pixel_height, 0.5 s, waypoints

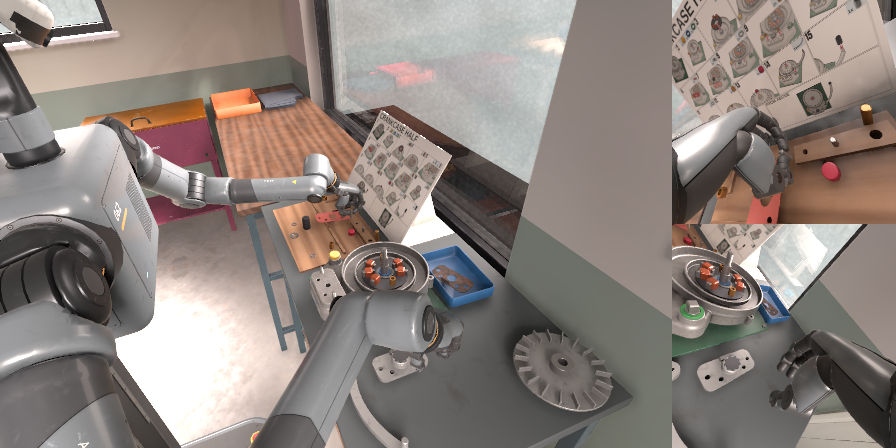R 118 569 389, 0 100 -3, 70 2 71, 30, tips 17 24 123, 26 70 125, 6 70 124, -13 41 66. L -4 657 978, -1 100 0, -75 -1 -66, 0, tips 17 -35 107, 25 -55 109, 6 -44 67, -13 -41 60. Base. Camera 702, -5 58 82, 100 8 0

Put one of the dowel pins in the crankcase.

R427354133500500500501t500500500i500500500m500500500r500500500 L343225088501570500500t501498499i500502499m500500500r500500501 B500500500
